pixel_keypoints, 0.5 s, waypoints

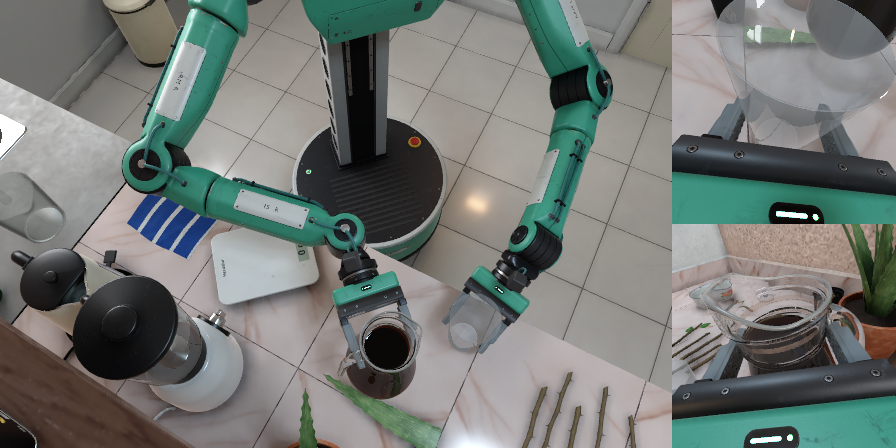R 84 209 835, 32 90 -30, -95 30 -12, 84. L 248 208 974, -57 80 18, -73 -59 34, 72. Camera 1046, -7 -42 -90

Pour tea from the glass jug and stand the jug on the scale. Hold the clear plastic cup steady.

R554574512600666525552685494 L667587500609638499646682501
